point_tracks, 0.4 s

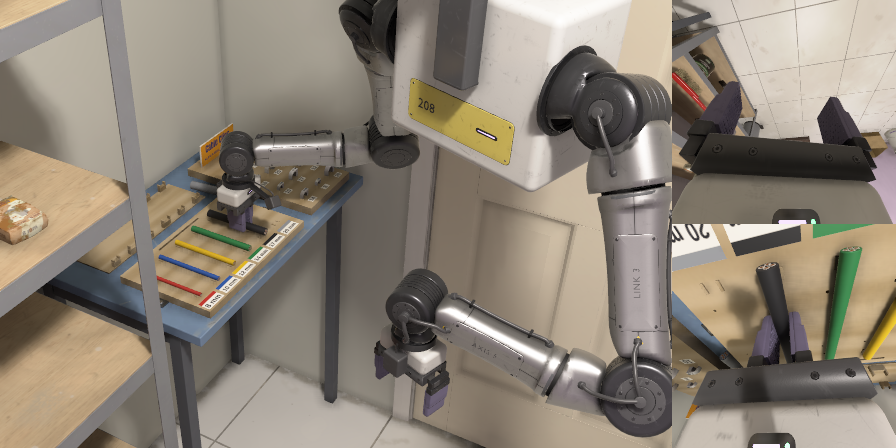R -209 -5 1875, -2 82 57, -48 50 -73, 16. L 115 254 1343, -2 82 57, 66 43 -61, 94. Base. Camera 1903, 2 -82 -57
0: (237.3, 174.2, 1.806)
1: (244.3, 216.7, 1.888)
2: (235.2, 224.8, 1.862)
10: (413.6, 327.2, 1.275)
11: (435.0, 405.1, 1.308)
12: (383.1, 365.2, 1.378)
base: (0.000, 0.000, 0.000)

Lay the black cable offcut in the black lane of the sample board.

0: (236.3, 176.2, 1.809)
1: (245.2, 216.9, 1.896)
2: (232.4, 228.4, 1.860)
10: (413.5, 327.0, 1.275)
11: (434.9, 405.0, 1.308)
12: (383.0, 365.1, 1.378)
